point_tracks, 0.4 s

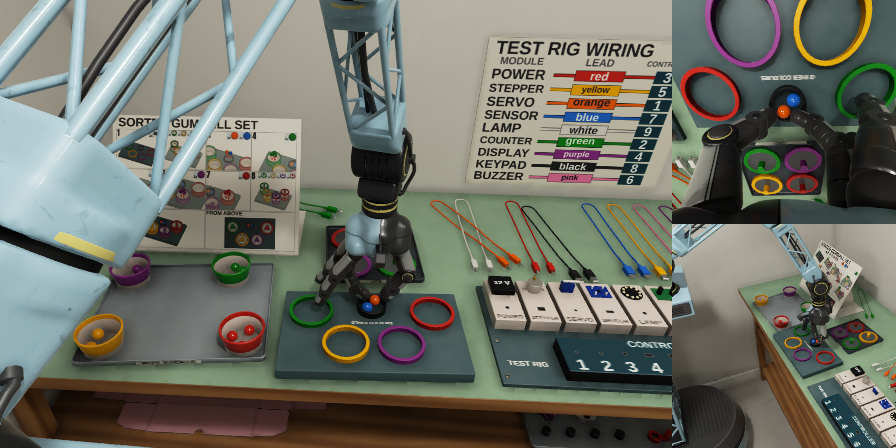R 73 123 944, 0 84 55, -100 -5 8, 17, tips 0 -21 176, 30 100 175, 0 19 178, -30 105 172. Camera 679, 1 -84 -54
0: (376.8, 236.2, 0.879)
1: (383.8, 289.8, 0.943)
2: (364.2, 288.6, 0.946)
3: (0.000, -0.021, 0.176)
4: (0.030, 0.100, 0.175)
5: (0.000, 0.019, 0.178)
6: (-0.030, 0.105, 0.172)

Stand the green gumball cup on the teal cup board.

0: (362.0, 228.3, 0.880)
1: (374.9, 282.6, 0.944)
2: (345.6, 280.9, 0.948)
3: (0.000, -0.031, 0.176)
4: (0.030, 0.116, 0.164)
5: (0.000, 0.029, 0.178)
6: (-0.030, 0.118, 0.163)
